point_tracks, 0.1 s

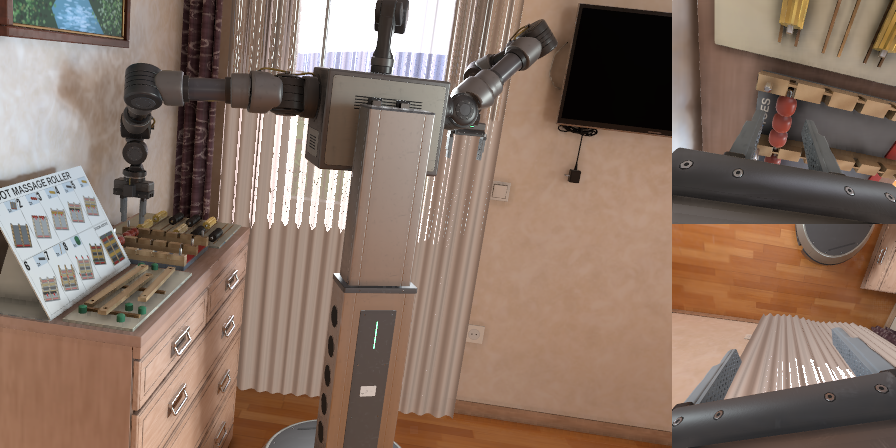R 454 -243 2253, -11 96 24, -96 -4 -28, 110. L -627 -17 1958, -12 96 24, 99 14 -7, 46. Base. Camera 601, 11 -96 -24
0: (468.3, 120.7, 2.224)
1: (479.2, 155.9, 2.271)
2: (446.2, 153.3, 2.234)
10: (133.3, 179.5, 1.930)
11: (142.1, 219.1, 1.956)
12: (121.5, 216.2, 1.960)
base: (0.000, 0.000, 0.000)

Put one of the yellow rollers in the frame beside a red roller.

0: (468.1, 120.8, 2.225)
1: (479.0, 156.0, 2.272)
2: (446.0, 153.4, 2.236)
10: (138.3, 175.7, 1.979)
11: (146.8, 214.3, 2.005)
12: (126.8, 211.6, 2.010)
